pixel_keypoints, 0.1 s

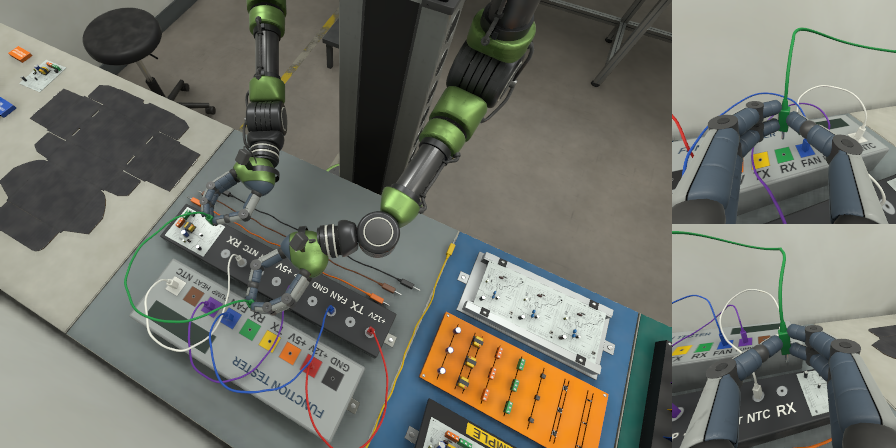R -238 -16 693, -65 73 -21, -76 -62 20, 5, tips 0 -10 143, 12 12 146, -12 12 146. L -134 129 594, -70 68 -21, -70 -62 36, 5, tips 0 11 143, 12 -11 146, -12 -11 146. Base. Camera 796, -1 -42 -91

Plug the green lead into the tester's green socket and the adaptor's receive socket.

R423450561387516558380508557t500531481i500472485m500474486 L460559548409628542416639547t500469480i500527485m500527485 B500500500
